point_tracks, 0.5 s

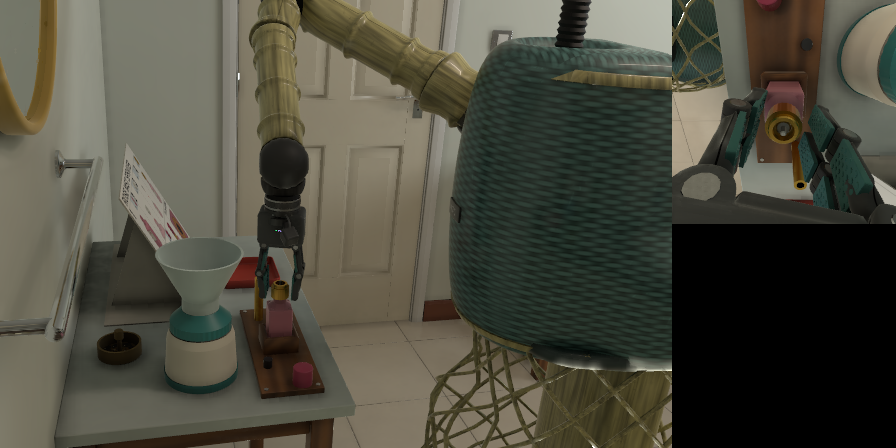R -102 112 1228, -6 93 36, -100 -7 2, 45. Camera 678, 6 -93 -35
0: (280.9, 222.8, 1.185)
1: (296.7, 285.1, 1.228)
2: (261.5, 282.7, 1.229)

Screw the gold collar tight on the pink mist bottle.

0: (281.0, 222.8, 1.185)
1: (290.1, 278.2, 1.253)
2: (267.9, 290.0, 1.203)
